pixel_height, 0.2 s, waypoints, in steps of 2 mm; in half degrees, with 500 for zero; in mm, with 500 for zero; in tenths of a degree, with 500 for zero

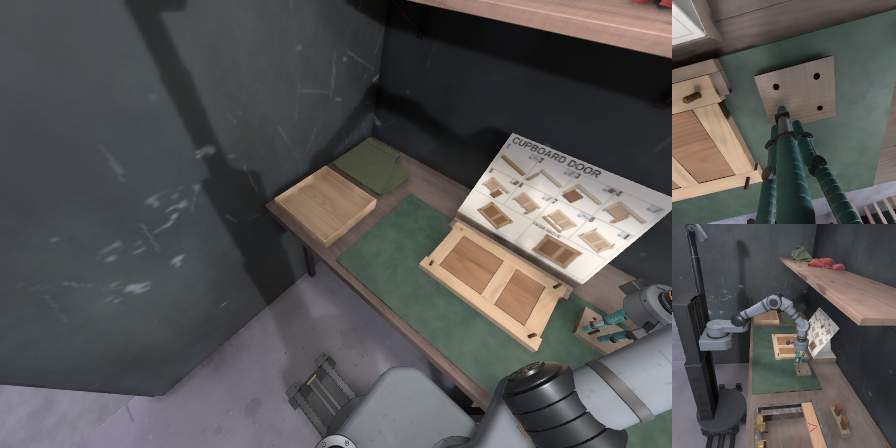R 707 713 176, 0 100 1, 96 0 -28, 26. Base. Camera 1589, 0 80 60, 100 0 0

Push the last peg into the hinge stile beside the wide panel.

R595330435500501500500
